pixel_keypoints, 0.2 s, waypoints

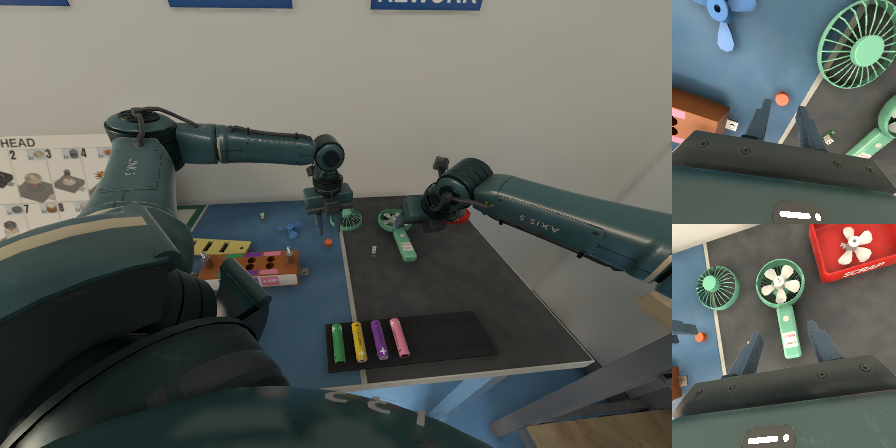R 187 -3 545, -5 28 96, 100 -5 6, 62. L -19 13 598, -1 77 63, 96 -17 22, 36. Base. Head 42 39. Camera 442, 0 -78 -63

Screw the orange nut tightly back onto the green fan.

R599470501 L491455518501509516482516515 B500500500
